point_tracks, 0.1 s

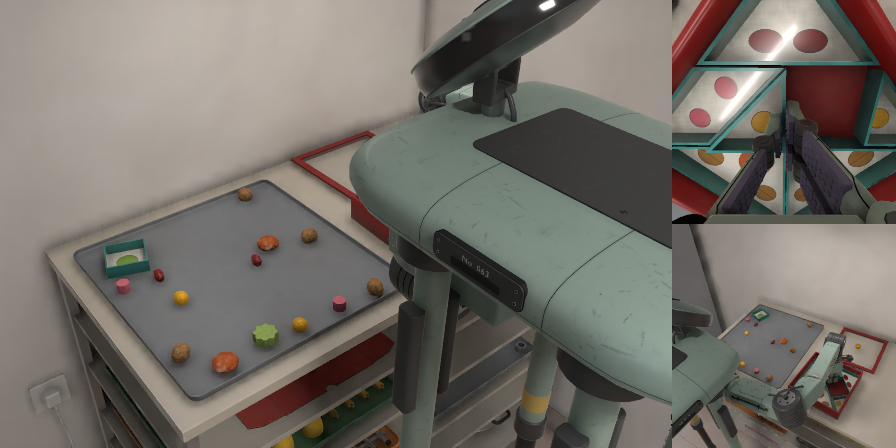R 215 -54 1559, 1 83 56, 98 9 -15, 2. Base. Camera 868, -1 -83 -55
0: (435.3, 151.2, 1.492)
1: (426.5, 198.4, 1.561)
2: (436.5, 199.3, 1.558)
base: (0.000, 0.000, 0.000)

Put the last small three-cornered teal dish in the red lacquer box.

0: (434.7, 153.9, 1.494)
1: (426.3, 200.9, 1.564)
2: (435.4, 201.7, 1.561)
